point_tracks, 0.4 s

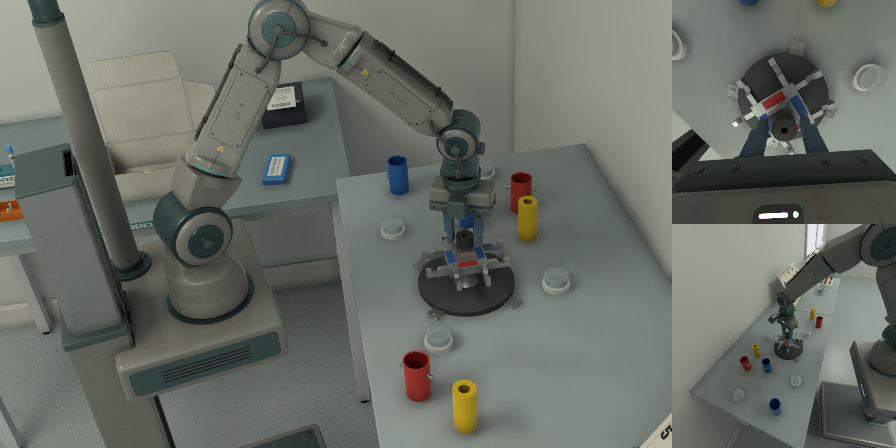R 238 25 1626, 13 79 60, 93 12 -36, 41. Base. Camera 1976, -11 -80 -60
0: (460.7, 183.8, 1.554)
1: (447.7, 234.4, 1.637)
2: (480.0, 238.5, 1.615)
base: (0.000, 0.000, 0.000)

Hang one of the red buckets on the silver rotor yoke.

0: (463.2, 164.0, 1.541)
1: (449.5, 216.9, 1.623)
2: (482.6, 219.2, 1.605)
